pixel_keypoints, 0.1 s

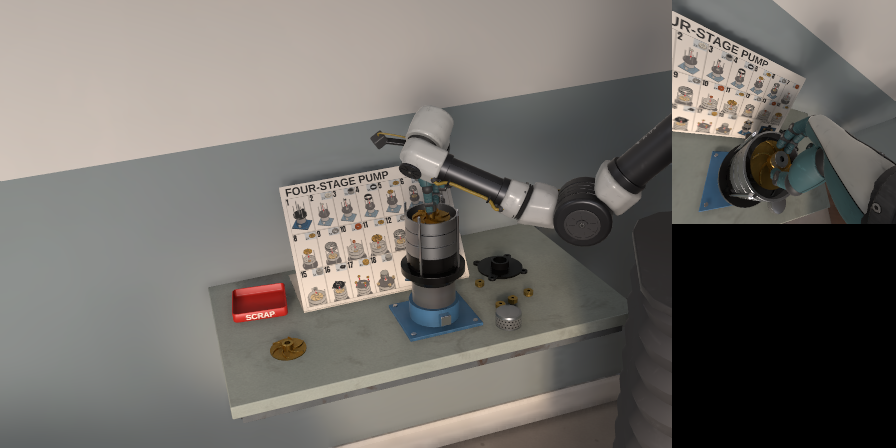R 198 -44 1461, 8 90 42, 23 -43 87, 30, tips 15 24 124, 24 69 125, 7 69 125, -10 40 66, -21 39 60. Base. Camera 880, -9 -90 -43

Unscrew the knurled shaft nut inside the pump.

R591387500588476499597461500t500499500i500499500m500500500r500501499l500501499 B500500500
